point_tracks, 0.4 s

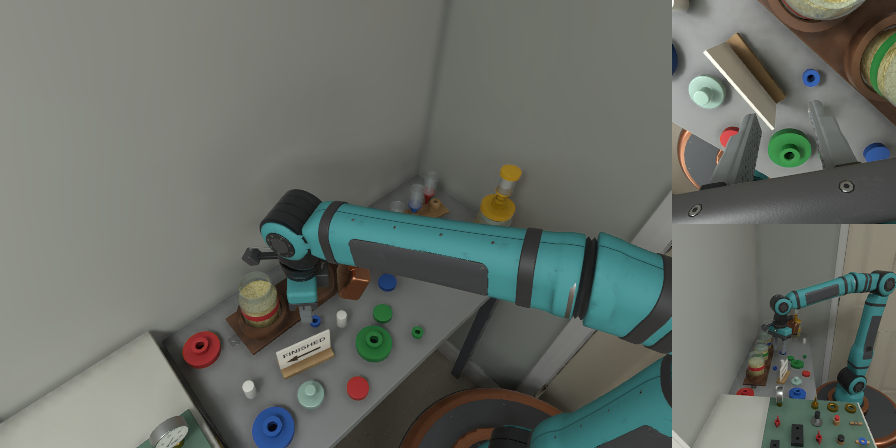R -55 152 779, 2 67 74, -6 -74 67, 42. Camera 1595, -2 -68 -73
0: (300.4, 265.7, 0.690)
1: (305.8, 318.7, 0.758)
2: (305.4, 289.9, 0.800)

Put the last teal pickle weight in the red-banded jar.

0: (301.9, 332.6, 0.657)
1: (308.3, 382.0, 0.724)
2: (305.3, 348.8, 0.766)
